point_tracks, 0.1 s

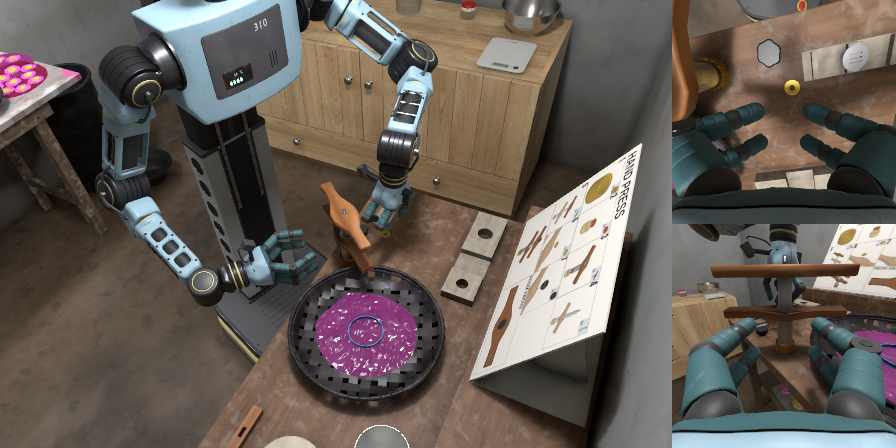R -70 59 1142, 92 -33 22, 39 65 -66, 56, tips 19 -36 131, 19 36 131, -19 36 131, -19 -36 131. L 120 -7 1207, 0 65 76, 64 -58 50, 32, tips 19 24 110, 19 -25 110, -19 -24 109, -19 25 109. Base. Camera 1745, -8 -69 -72
0: (250.7, 269.4, 1.115)
1: (297.1, 238.4, 1.167)
2: (309.3, 262.1, 1.117)
3: (0.019, -0.036, 0.131)
4: (0.019, 0.036, 0.131)
5: (-0.019, 0.036, 0.131)
6: (-0.019, -0.036, 0.131)
10: (391.3, 183.0, 1.116)
11: (393.7, 213.3, 1.220)
12: (380.3, 226.5, 1.194)
13: (0.019, 0.024, 0.110)
14: (0.019, -0.025, 0.110)
15: (-0.019, -0.024, 0.109)
16: (-0.019, 0.025, 0.109)
base: (0.000, 0.000, 0.000)

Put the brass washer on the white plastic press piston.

0: (250.8, 269.4, 1.116)
1: (297.1, 238.3, 1.167)
2: (309.4, 262.1, 1.117)
4: (0.019, 0.037, 0.131)
10: (387.1, 191.2, 1.145)
11: (396.0, 223.1, 1.241)
12: (378.3, 233.7, 1.223)
15: (-0.019, -0.025, 0.109)
